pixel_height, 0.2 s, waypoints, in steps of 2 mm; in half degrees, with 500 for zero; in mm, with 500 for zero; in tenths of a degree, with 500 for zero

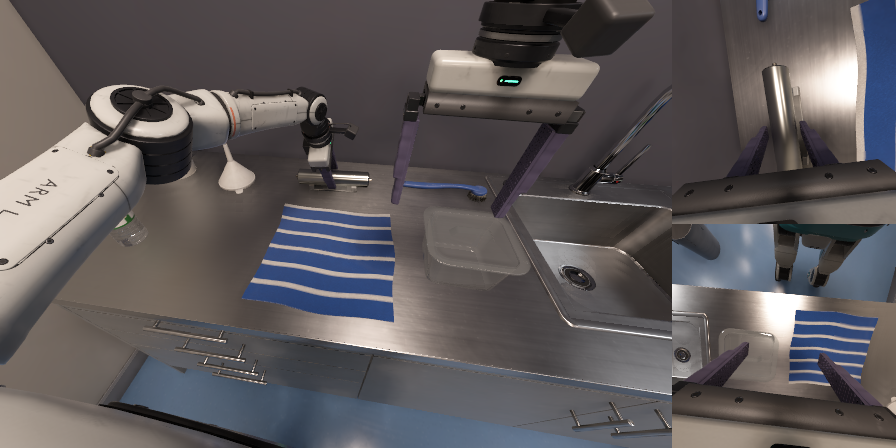R 156 206 256, 0 100 0, -98 0 21, 128. L -10 398 610, 18 90 40, -8 42 -91, 58. Base. Camera 1350, 0 71 71, 100 0 0

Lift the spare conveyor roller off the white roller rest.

R446198572 L332177471500500500500 B500500500
